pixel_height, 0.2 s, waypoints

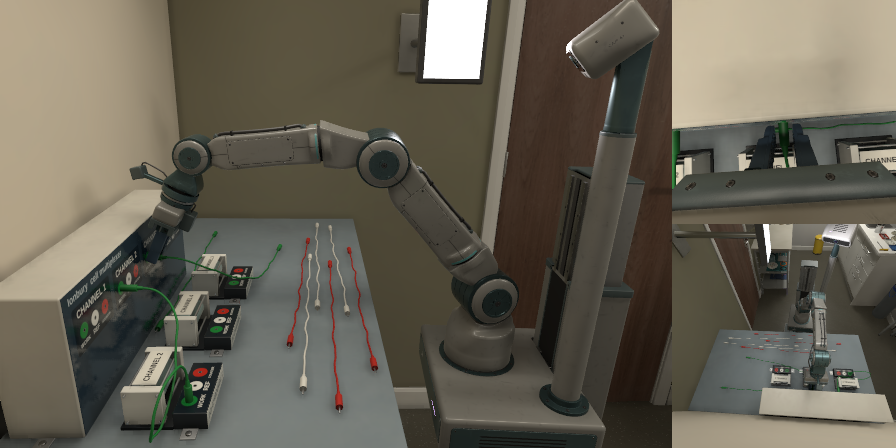R -358 367 885, -43 90 -1, -4 0 100, 21. Base. Camera 530, 1 32 95, 100 -2 0

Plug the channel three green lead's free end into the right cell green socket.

R155251166500500501500 B500500500
